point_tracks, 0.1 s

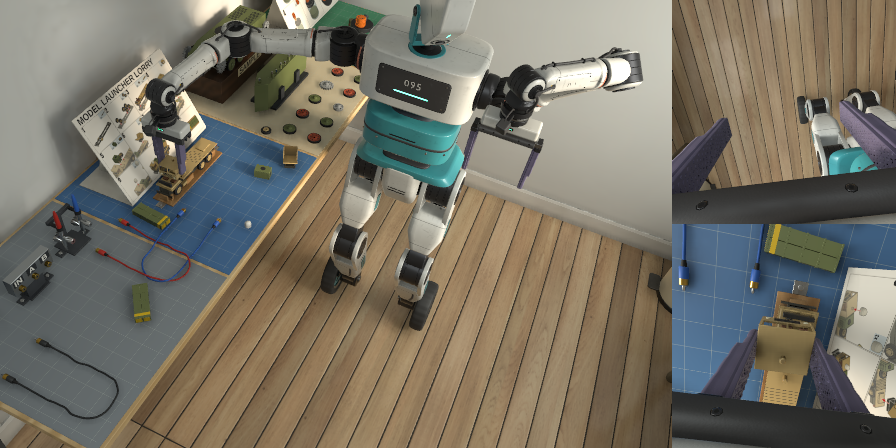R -479 -170 1846, -7 67 73, -92 -33 21, 57. L 380 -125 1526, -9 67 74, -91 -35 22, 128. Base. Camera 2191, 9 -67 -74
0: (166.1, 132.7, 1.758)
1: (182.6, 168.8, 1.838)
2: (159.7, 160.6, 1.854)
10: (506.5, 132.9, 1.438)
11: (463.1, 161.3, 1.542)
12: (522.1, 181.9, 1.510)
base: (0.000, 0.000, 0.000)

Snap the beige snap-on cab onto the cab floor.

0: (161.4, 134.7, 1.764)
1: (176.0, 170.4, 1.845)
2: (156.4, 162.6, 1.860)
10: (506.7, 132.8, 1.438)
11: (463.2, 161.1, 1.542)
12: (522.2, 181.8, 1.510)
